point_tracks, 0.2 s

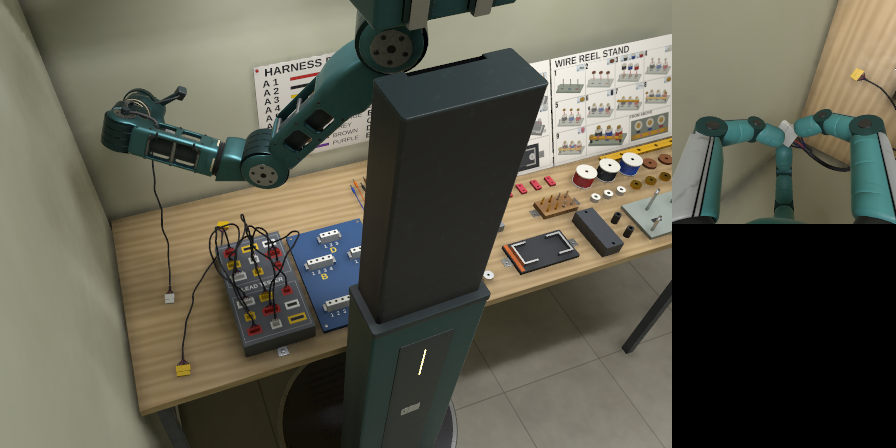R -397 -201 1300, -4 16 99, 2 99 -16, 17, tips 0 -9 129, 18 10 136, -18 10 136. Base. Camera 1924, 2 -67 -75
0: (139.7, 113.4, 1.182)
1: (155.4, 124.0, 1.303)
2: (154.8, 140.1, 1.297)
3: (0.000, -0.009, 0.129)
4: (0.018, 0.010, 0.136)
5: (-0.018, 0.010, 0.136)
base: (0.000, 0.000, 0.000)

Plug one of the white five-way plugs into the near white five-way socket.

0: (135.8, 94.5, 1.148)
1: (150.9, 105.5, 1.269)
2: (151.1, 115.6, 1.267)
4: (0.000, 0.000, 0.122)
5: (0.000, 0.000, 0.122)
